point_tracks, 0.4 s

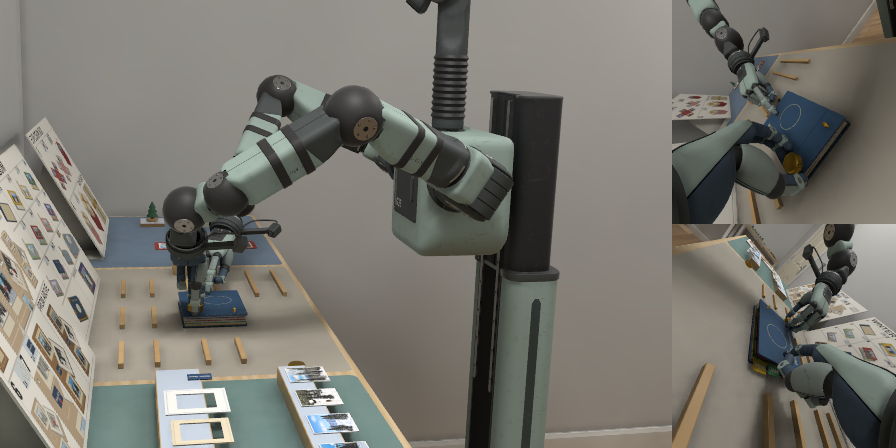R -224 122 1687, -10 99 -3, -28 -6 -96, 0, tips 28 66 79, 24 93 102, 5 34 54, -8 31 49. L -232 132 1515, -4 98 19, 12 19 -97, 33, tips 13 -16 105, 20 -62 106, 5 -62 105, -9 -34 55. Base. Camera 469, 3 -98 -19
0: (220.1, 224.5, 1.690)
1: (215.3, 289.3, 1.696)
2: (210.8, 289.4, 1.677)
3: (0.028, 0.066, 0.079)
4: (0.024, 0.093, 0.102)
5: (0.005, 0.034, 0.054)
6: (-0.008, 0.031, 0.049)
10: (195.1, 231.9, 1.492)
11: (194.1, 307.6, 1.489)
12: (195.1, 298.6, 1.541)
13: (0.013, -0.016, 0.105)
14: (0.020, -0.062, 0.106)
15: (0.005, -0.062, 0.105)
16: (-0.009, -0.034, 0.055)
base: (0.000, 0.000, 0.000)

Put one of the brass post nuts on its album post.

0: (219.8, 227.8, 1.690)
1: (215.5, 292.4, 1.700)
2: (211.1, 292.8, 1.681)
3: (0.027, 0.067, 0.080)
4: (0.023, 0.083, 0.105)
10: (194.9, 231.9, 1.492)
11: (206.7, 305.8, 1.502)
12: (181.5, 300.1, 1.529)
14: (0.020, -0.063, 0.106)
